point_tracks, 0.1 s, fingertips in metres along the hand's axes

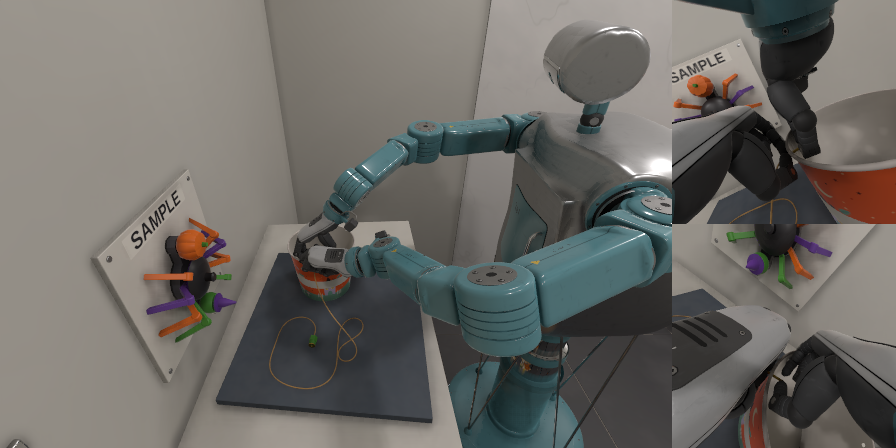R -50 100 852, 9 89 45, -99 2 16, 3, tips 17 34 107, 18 60 108, 6 44 74. L -56 116 829, -35 50 79, 92 36 18, 0, tips 18 -39 106, 20 -52 108, 7 -44 65. Base. Camera 686, -7 -84 -54
0: (309.4, 220.2, 0.797)
1: (319.7, 262.5, 0.850)
2: (310.8, 262.5, 0.854)
3 thumb: (0.017, 0.034, 0.107)
4 index: (0.018, 0.060, 0.108)
5 middle: (0.006, 0.044, 0.074)
10: (328.9, 248.8, 0.735)
11: (316.1, 271.8, 0.831)
12: (308.5, 269.1, 0.828)
13 thumb: (0.018, -0.039, 0.106)
14 index: (0.020, -0.052, 0.108)
15 middle: (0.007, -0.044, 0.065)
base: (0.000, 0.000, 0.000)

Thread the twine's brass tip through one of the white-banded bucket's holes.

0: (309.3, 220.2, 0.798)
1: (319.6, 262.5, 0.850)
2: (310.7, 262.5, 0.854)
3 thumb: (0.017, 0.035, 0.107)
4 index: (0.018, 0.061, 0.108)
5 middle: (0.006, 0.043, 0.074)
13 thumb: (0.018, -0.041, 0.105)
14 index: (0.020, -0.050, 0.106)
